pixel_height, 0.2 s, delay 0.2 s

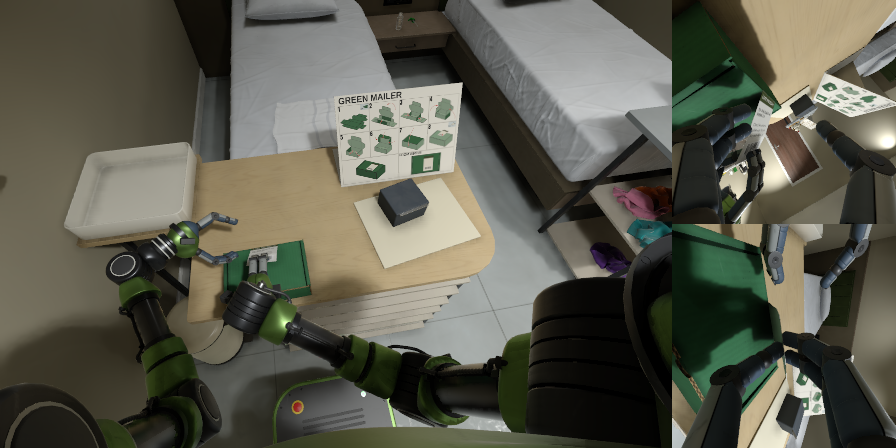R -188 718 330, -17 46 87, -9 -89 45, 0, tips 0 -7 144, 12 5 147, -12 6 146. L -280 721 402, 78 53 32, 5 -57 82, 72, tips 0 45 145, 12 -44 147, -12 -44 147. Base. Head -10 58. Camera 864, 0 85 53, 100 0 0

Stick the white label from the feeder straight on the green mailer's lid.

R263272117474500495500t500507497i500492497m500492497 L238237139500500500499t500500500i500500500m500500500 B500500500 E501500
